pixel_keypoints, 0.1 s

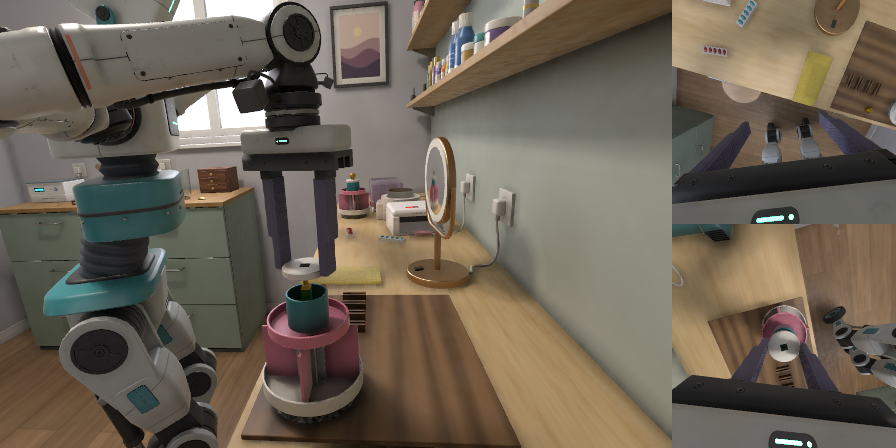R -40 48 447, 6 97 25, -88 -7 47, 57. L -91 -163 917, 5 97 25, 33 22 -92, 128. Base. Camera 361, -5 -97 -25

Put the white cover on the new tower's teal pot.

R460420503492564506446555500 L461336500 B500500500
